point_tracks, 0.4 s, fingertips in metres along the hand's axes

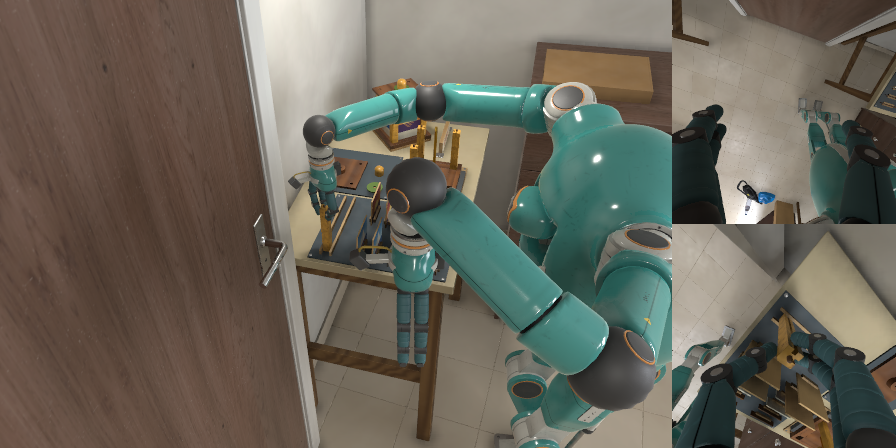R -26 -30 1519, 5 75 66, -46 -57 68, 14, tips 0 -16 144, 12 15 146, -12 16 146. L 108 131 892, 5 74 67, 7 -67 74, 126, tips 0 75 145, 12 -74 147, -12 -74 147. Base. Camera 1111, -5 -75 -66
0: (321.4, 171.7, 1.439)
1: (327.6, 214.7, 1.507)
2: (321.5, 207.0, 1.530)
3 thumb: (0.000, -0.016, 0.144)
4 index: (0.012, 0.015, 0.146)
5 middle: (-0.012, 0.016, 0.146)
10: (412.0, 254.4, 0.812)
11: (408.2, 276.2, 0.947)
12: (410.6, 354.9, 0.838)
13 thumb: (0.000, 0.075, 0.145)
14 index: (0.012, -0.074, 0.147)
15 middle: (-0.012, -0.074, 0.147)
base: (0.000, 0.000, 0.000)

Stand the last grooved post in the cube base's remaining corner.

0: (327.5, 146.7, 1.410)
1: (332.8, 190.0, 1.483)
2: (329.0, 185.5, 1.497)
3 thumb: (0.000, -0.006, 0.140)
4 index: (0.012, 0.007, 0.143)
5 middle: (-0.012, 0.007, 0.143)
10: (412.1, 254.4, 0.812)
11: (408.3, 276.2, 0.946)
12: (410.7, 354.9, 0.838)
